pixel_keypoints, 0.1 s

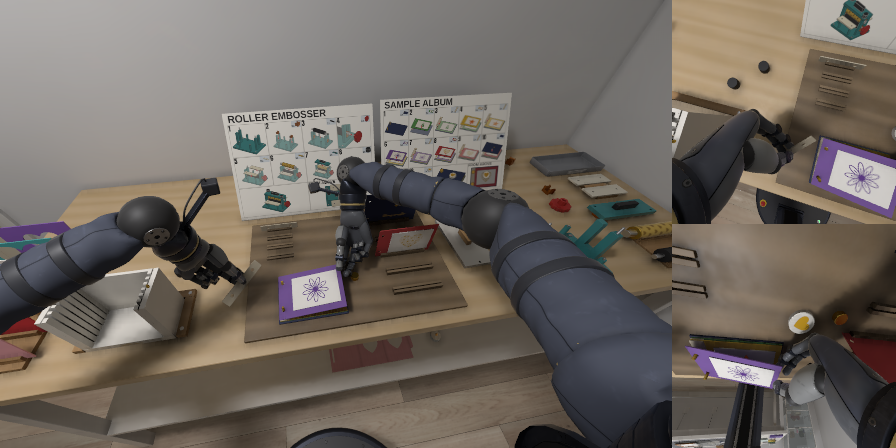R 13 101 614, -23 85 -47, 32 52 79, 13, tips 15 32 124, 24 60 125, 6 61 125, -10 41 58, -22 41 53. L -202 114 557, 61 65 46, 61 -3 -79, 0, tips 15 -42 124, 23 -54 125, 6 -54 125, -11 -43 56, -22 -42 51. Base. Head -10 46. Camera 574, 0 -70 -72

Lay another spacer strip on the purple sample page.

R514498496508562491512570503i500501500m500501500r500499504l500499503 L355530504407581502403579501t501486495i498507498m499506497r500500500l500500500 B500500500
